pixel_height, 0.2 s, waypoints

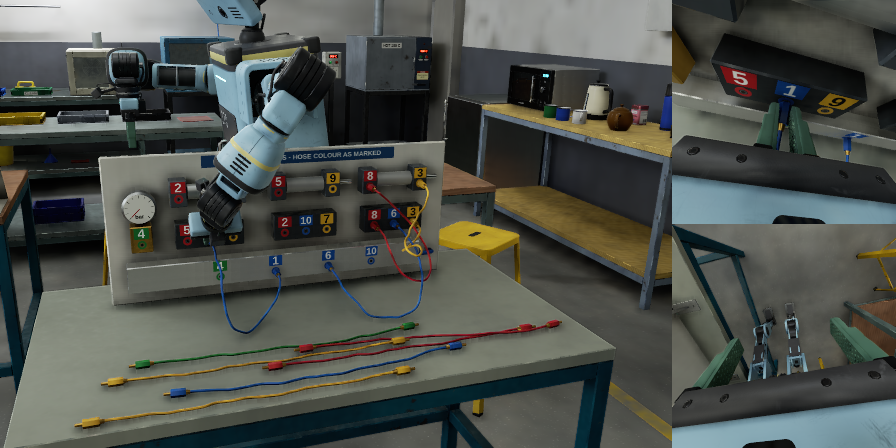R -581 344 1860, 0 100 0, -32 0 95, 110. L -284 501 1450, -24 62 75, 95 -2 32, 14. Base. Camera 671, 0 30 95, 100 -1 0

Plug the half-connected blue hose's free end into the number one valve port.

R131139326500500500500 L210234173505501501486 B500500500
